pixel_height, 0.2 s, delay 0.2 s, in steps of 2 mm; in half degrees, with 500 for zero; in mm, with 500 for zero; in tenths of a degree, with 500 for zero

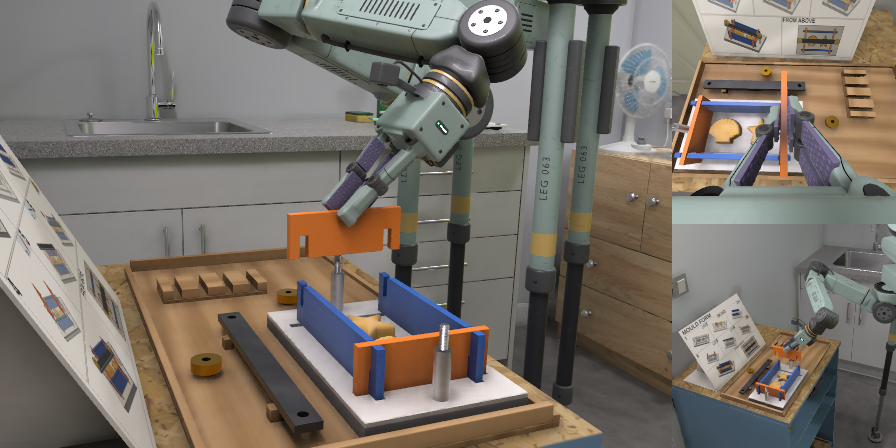R 18 147 728, -63 72 -28, -40 0 92, 7. Base. Camera 1095, 0 22 98, 100 -2 0

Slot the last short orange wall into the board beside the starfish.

R351226464500503500493 B500500500
